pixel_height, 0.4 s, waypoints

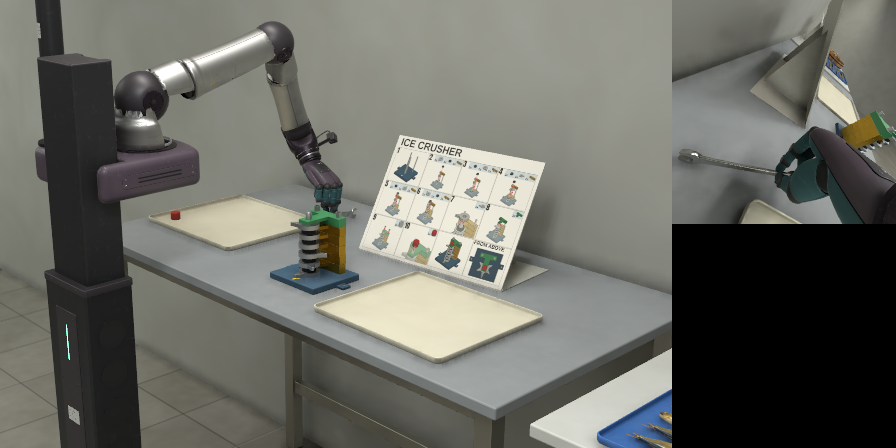R -18 763 2551, 0 100 0, 66 0 -75, 0, tips 14 40 123, 18 53 125, 6 45 63, -10 43 56, -22 42 51. Base. Camera 813, 0 30 95, 100 0 0

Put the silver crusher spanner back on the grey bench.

R342216046478502478500t507520492i502481491m500500500r500500500l500500500 B500500500
